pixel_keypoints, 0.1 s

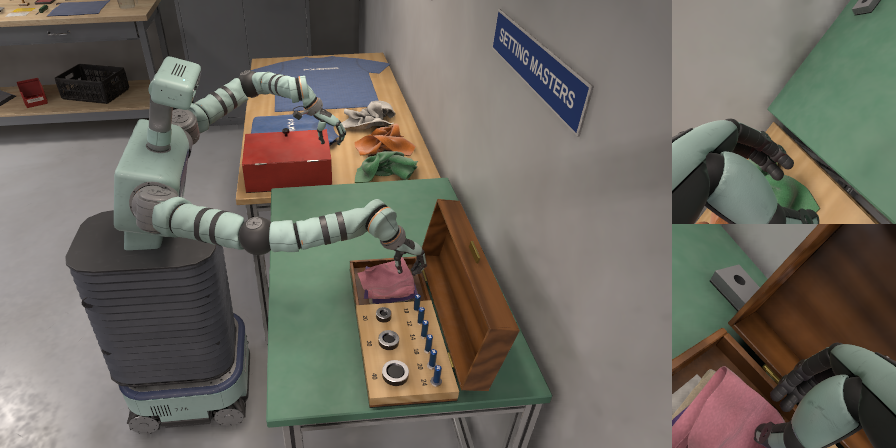R 186 119 1386, -5 80 59, 100 -1 10, 22, tips 13 22 105, 17 57 105, 4 57 105. L -17 -275 1765, 2 80 60, -100 -2 6, 40, tips 13 -13 104, 18 -66 105, 3 -65 105. Base. Camera 1847, -2 -80 -60

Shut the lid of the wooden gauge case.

R575503490560559491579558491t500500500i500500500m500500500 L493325500486375500502375500t500500500i500500500m500500500
